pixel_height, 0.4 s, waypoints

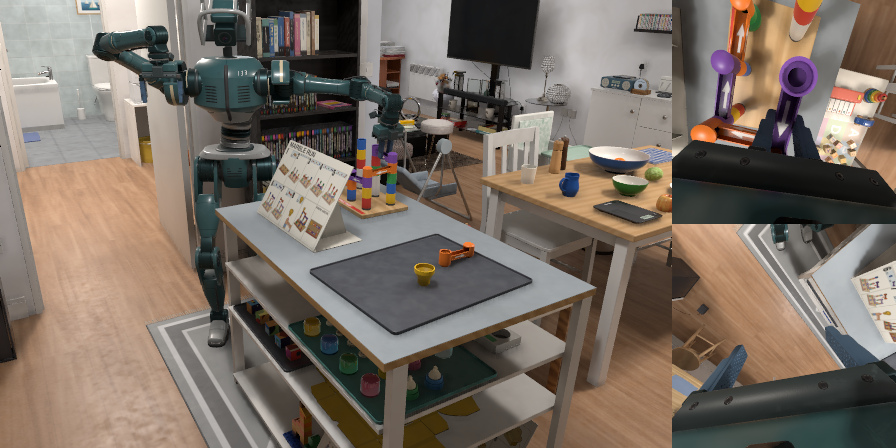R -591 348 1989, 0 100 0, 100 0 8, 110. L 190 576 2131, -8 98 16, 87 -1 49, 24. Base. Camera 779, 0 38 93, 100 -1 0

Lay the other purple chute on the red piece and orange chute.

R162098431 L383154202500500500522
